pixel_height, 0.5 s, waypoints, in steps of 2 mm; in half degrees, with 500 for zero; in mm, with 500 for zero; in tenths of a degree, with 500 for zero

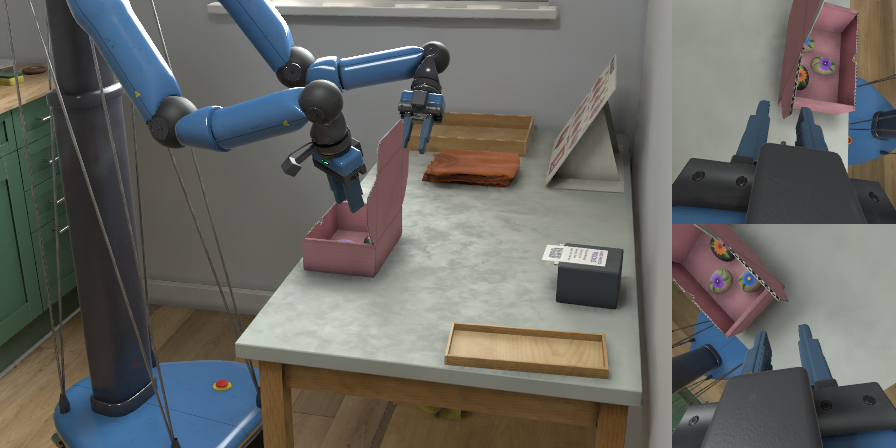R 9 574 1586, 20 92 35, 62 16 -77, 32. L 155 577 1932, -26 74 -62, -94 -5 33, 31. Base. Camera 1530, -1 37 93, 100 3 0

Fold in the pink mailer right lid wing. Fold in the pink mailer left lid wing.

R368196476525442468500 L412145476500500500500 B500500500
